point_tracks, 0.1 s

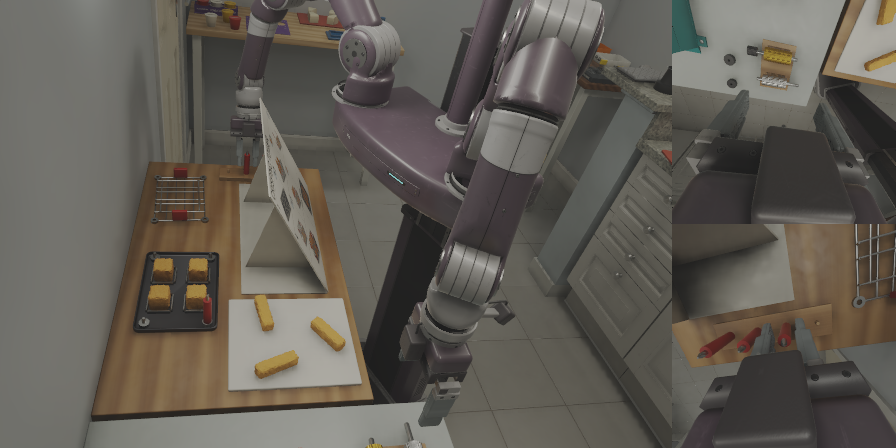R -249 -176 1420, -9 93 35, -98 -1 -21, 32. L 118 227 716, -15 77 62, -16 -63 76, 94. Base. Camera 822, 15 -78 -61
0: (247.5, 117.4, 1.378)
1: (255.6, 160.8, 1.426)
2: (236.9, 160.0, 1.414)
10: (442.4, 328.5, 0.642)
11: (407.9, 350.1, 0.759)
12: (430.7, 420.6, 0.673)
base: (0.000, 0.000, 0.000)

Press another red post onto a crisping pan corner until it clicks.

0: (247.6, 117.6, 1.378)
1: (255.6, 160.9, 1.426)
2: (236.9, 160.1, 1.414)
10: (442.5, 328.5, 0.642)
11: (408.0, 350.0, 0.759)
12: (430.8, 420.5, 0.673)
